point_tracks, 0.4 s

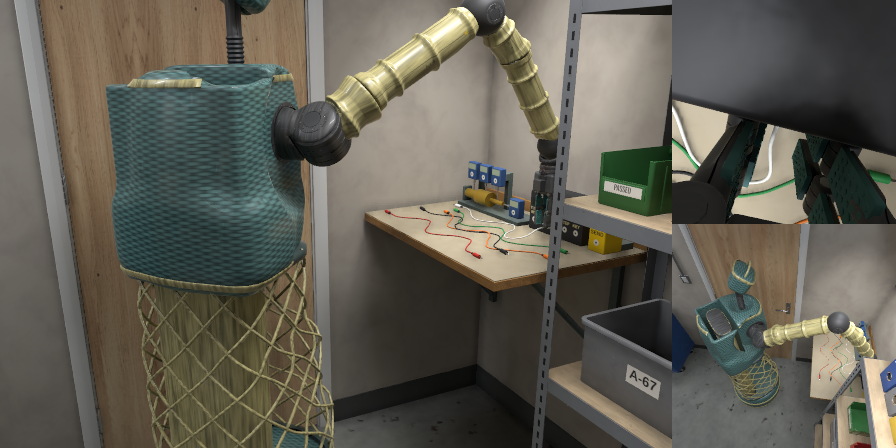R 650 -14 1824, 2 96 27, 38 24 -89, 28. Base. Camera 564, -2 -96 -28
0: (548.5, 180.3, 1.792)
1: (539.9, 216.6, 1.846)
2: (550.8, 220.3, 1.802)
base: (0.000, 0.000, 0.000)

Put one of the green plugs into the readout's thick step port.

0: (551.9, 177.5, 1.750)
1: (543.5, 212.9, 1.825)
2: (553.4, 220.5, 1.740)
